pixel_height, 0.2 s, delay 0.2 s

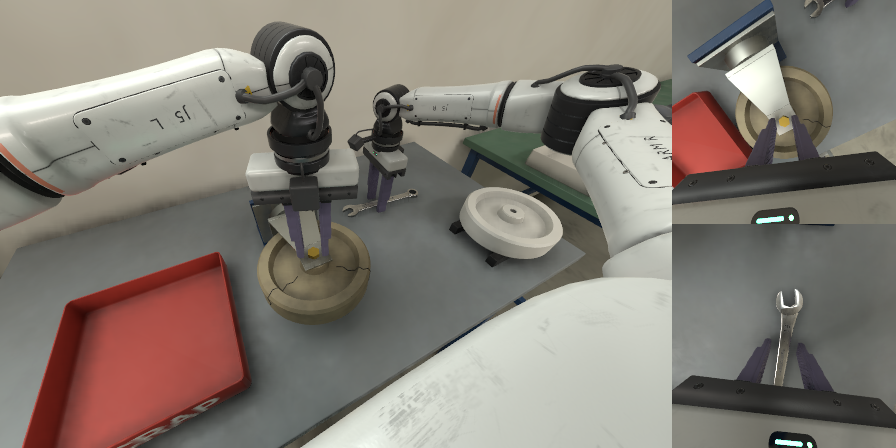R 113 438 520, 0 100 0, -36 0 93, 48. L -39 315 255, 0 100 0, 100 0 10, 29. Base. Head -29 46. Camera 451, 0 71 70, 100 0 0

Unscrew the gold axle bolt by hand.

R375200013500500500500 L312249129500499500471 B500500500
